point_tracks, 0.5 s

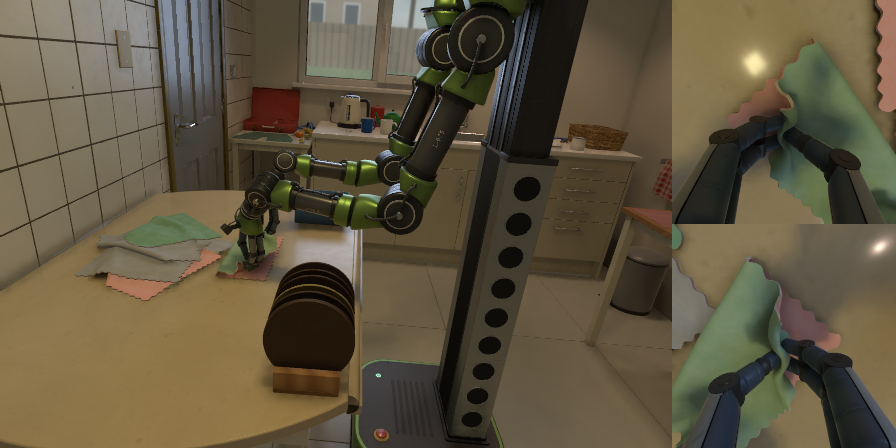R -231 30 1343, -7 93 36, 75 -19 64, 0, tips 0 -9 146, 12 5 147, -12 5 147. L -242 102 1160, -7 93 36, -66 -31 68, 0, tips 0 7 143, 12 -8 145, -12 -8 145. Base. Camera 1342, 6 -93 -36
0: (264.2, 197.0, 1.301)
1: (261.2, 232.8, 1.337)
2: (266.5, 231.6, 1.350)
3: (0.000, -0.009, 0.146)
4: (0.012, 0.005, 0.147)
5: (-0.012, 0.005, 0.147)
10: (248.3, 219.6, 1.117)
11: (246.9, 258.1, 1.167)
12: (250.6, 260.8, 1.153)
13: (0.000, 0.007, 0.143)
14: (0.012, -0.008, 0.145)
15: (-0.012, -0.008, 0.145)
base: (0.000, 0.000, 0.000)

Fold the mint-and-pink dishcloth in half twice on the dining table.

0: (264.4, 200.6, 1.305)
1: (261.4, 236.2, 1.342)
2: (266.6, 234.9, 1.355)
3: (0.000, 0.014, 0.133)
4: (0.012, -0.011, 0.138)
5: (-0.012, -0.011, 0.138)
10: (249.0, 223.5, 1.121)
11: (247.5, 261.8, 1.171)
12: (251.2, 264.5, 1.158)
13: (0.000, -0.001, 0.140)
14: (0.012, -0.001, 0.142)
15: (-0.012, -0.001, 0.143)
